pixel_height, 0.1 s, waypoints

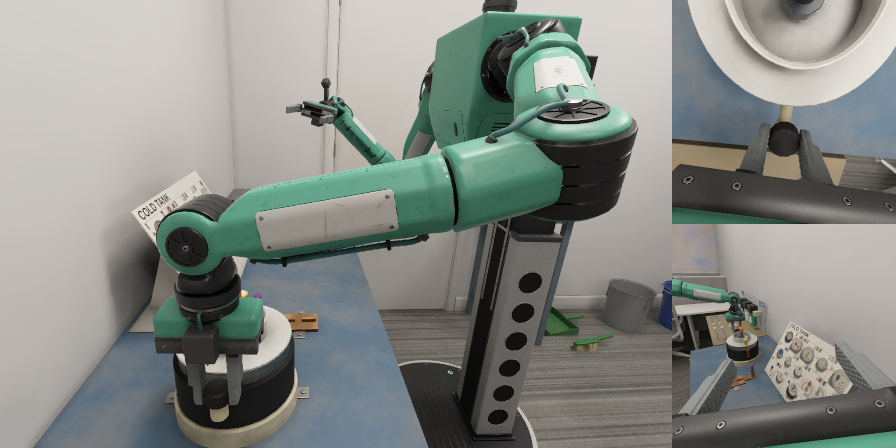R -94 39 1160, -41 8 -91, -90 -21 38, 110. L -132 343 347, 0 100 -1, 100 0 2, 31. Base. Camera 471, 1 32 95, 100 -4 0

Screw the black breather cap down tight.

R305114432 L215390130500533500498 B500500500
